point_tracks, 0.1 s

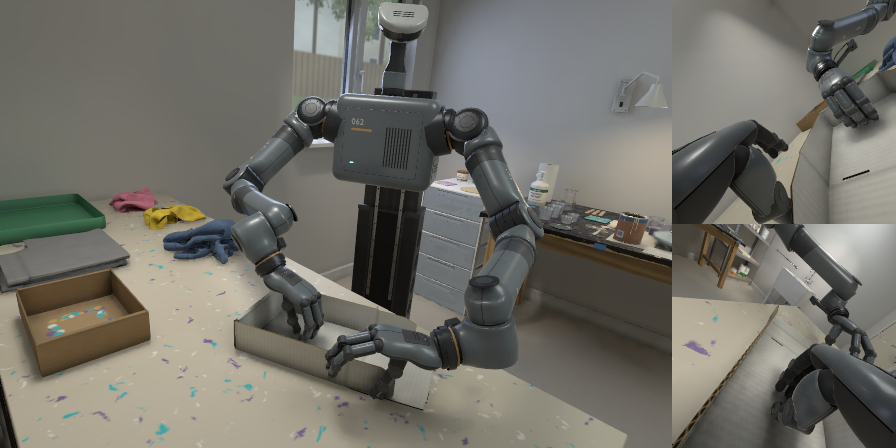R -69 217 816, 1 97 25, 88 11 -46, 14, tips 17 32 123, 25 62 124, 6 63 124, -14 63 121. L 32 243 638, -67 71 21, 74 64 22, 77, tips 17 0 124, 28 -94 127, 6 -94 125, -17 -94 121. Base. Camera 482, 7 -95 -31
0: (299.9, 273.6, 0.786)
1: (295.1, 325.8, 0.824)
2: (308.9, 329.6, 0.809)
3: (0.017, 0.032, 0.123)
4: (0.025, 0.062, 0.124)
5: (0.006, 0.063, 0.124)
6: (-0.014, 0.063, 0.121)
10: (406.9, 324.6, 0.613)
11: (375.9, 389.3, 0.649)
12: (332.2, 356.1, 0.628)
13: (0.017, 0.000, 0.124)
14: (0.028, -0.094, 0.127)
15: (0.006, -0.094, 0.125)
16: (-0.017, -0.094, 0.121)
base: (0.000, 0.000, 0.000)

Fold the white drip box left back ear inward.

0: (297.5, 281.8, 0.793)
1: (289.3, 331.8, 0.837)
2: (310.9, 337.9, 0.812)
3: (0.014, 0.012, 0.126)
4: (0.025, 0.063, 0.124)
10: (413.4, 320.2, 0.640)
11: (375.0, 376.8, 0.674)
12: (345.4, 351.7, 0.657)
13: (0.018, -0.025, 0.123)
14: (0.027, -0.087, 0.128)
15: (0.006, -0.088, 0.124)
16: (-0.017, -0.093, 0.121)
